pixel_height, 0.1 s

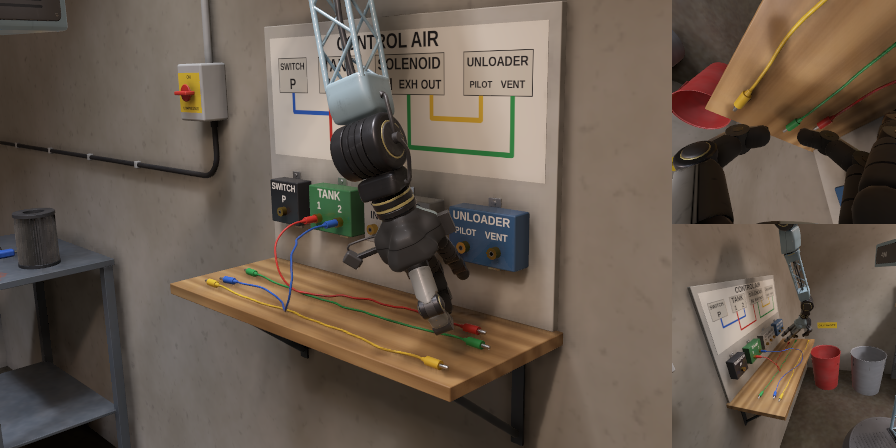R 150 379 1057, 39 92 2, 15 -9 98, 33, tips 0 -29 158, 30 125 157, 0 27 160, -30 125 157. Camera 433, -1 21 98, 100 3 0

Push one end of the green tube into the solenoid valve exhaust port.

R449318051500500500501t500500500i500500500m500500500r500500500
